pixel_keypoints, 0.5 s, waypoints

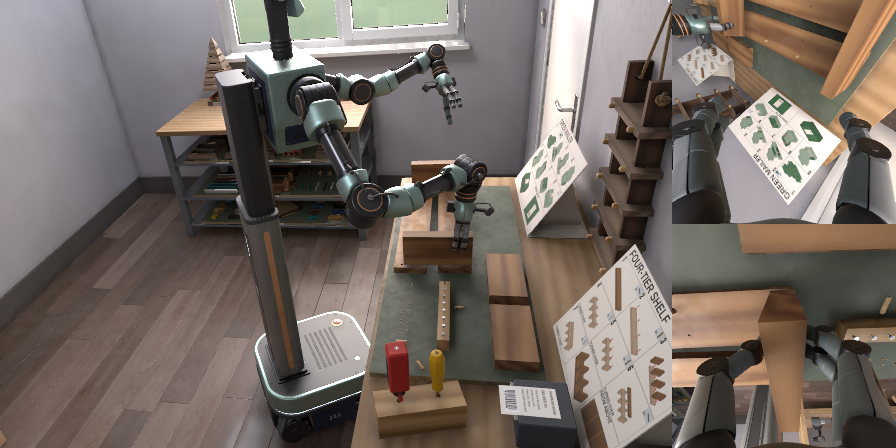R 360 54 1551, -1 86 52, -16 51 -85, 26, tips 0 -22 145, 12 22 146, -12 22 146. L 424 -403 1909, 22 95 -22, 4 22 98, 126, tips 0 72 146, 12 -72 147, -12 -71 147. Base. Camera 1784, -10 -86 -51

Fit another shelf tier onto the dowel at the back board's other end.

R626481506620529502621538510t500532484i500473489m500471486 L606289500t500500500i500500500m500500500 B500500500
